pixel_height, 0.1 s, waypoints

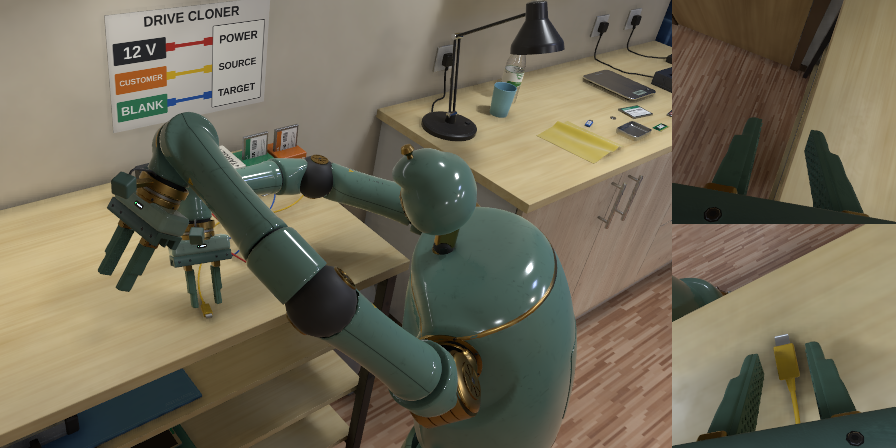R -148 908 1010, 21 85 -49, -92 -1 -40, 35. L -236 646 754, -39 82 -42, -73 1 69, 36. Base. Camera 938, 7 57 82, 99 -12 0

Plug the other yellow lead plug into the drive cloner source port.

R205301022499502499500 L116273291499500500500 B500500500
